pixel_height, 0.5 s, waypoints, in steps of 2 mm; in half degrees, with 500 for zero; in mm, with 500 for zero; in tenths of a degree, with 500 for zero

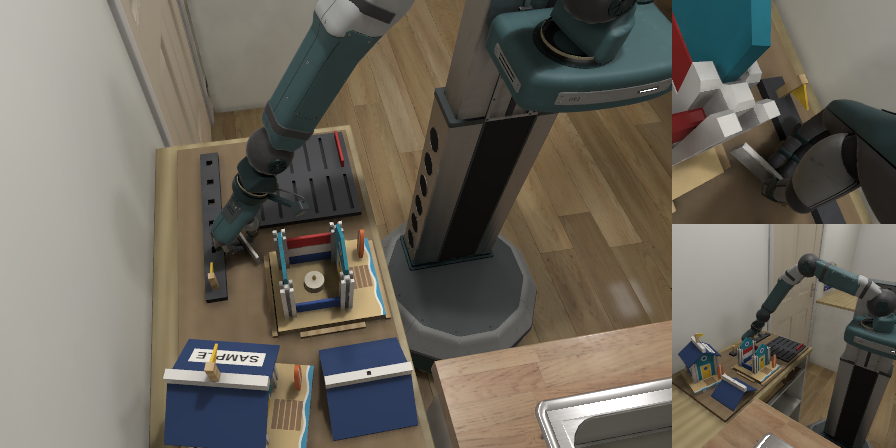R -171 840 519, 6 98 20, -82 17 -55, 12, tips 15 33 124, 22 60 125, 5 60 125. Base. Camera 1741, 0 83 56, 100 -1 0

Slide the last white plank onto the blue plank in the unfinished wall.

R245241451498498506499t500500500i500500500m500500500 B500500500
